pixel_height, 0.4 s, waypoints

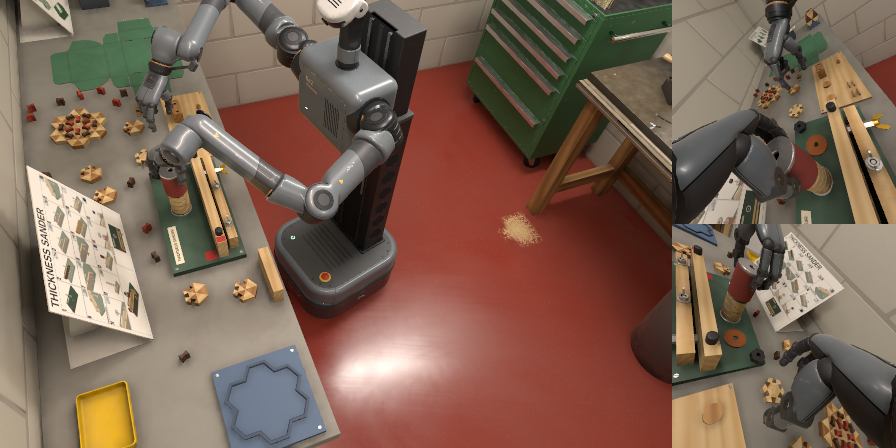R -442 1080 1179, -1 100 0, -47 0 -89, 44, tips 17 5 123, 27 87 125, 6 43 75, -13 40 66. L -356 1062 945, 0 100 0, 72 0 -69, 53, tips 16 -13 123, 27 -82 125, 6 -84 125, -15 -77 121. Base. Camera 1230, 6 80 60, 100 -8 0

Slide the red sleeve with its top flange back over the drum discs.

R159117150500500500499t500500500i500501500m500500499r500500500 L173175161501500499485t501492499i500505500m500504499r500500500 B500500500
